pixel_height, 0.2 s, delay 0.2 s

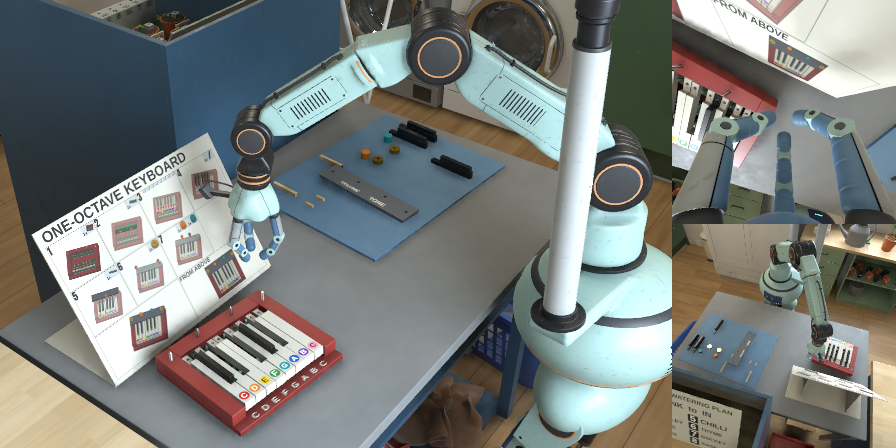R -144 1021 1323, -4 100 -4, 67 6 74, 22, tips 0 -19 147, 17 10 146, -17 10 147. Base. Camera 1140, 1 59 81, 100 -1 0

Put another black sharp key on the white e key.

R285219119501499499499t500500500i500500500m500500500 B500500500
